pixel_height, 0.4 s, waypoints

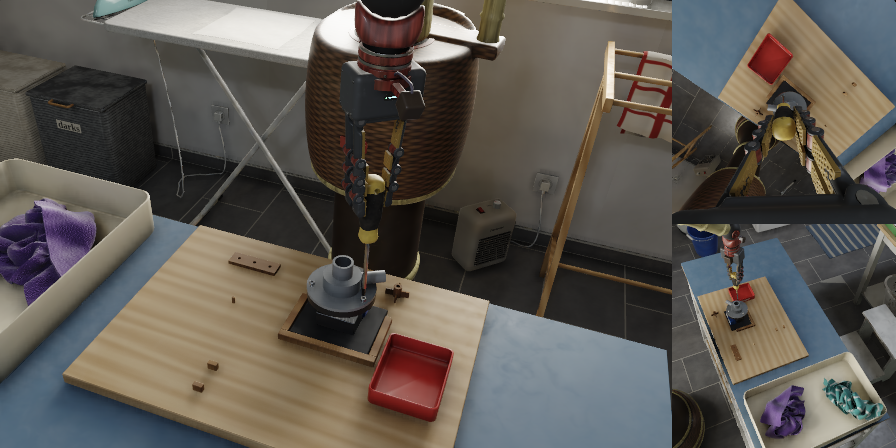R 67 468 717, -1 100 0, -93 -1 -36, 31. Camera 759, 2 59 81, 100 -4 0

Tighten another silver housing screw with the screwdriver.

R369193292500390500469
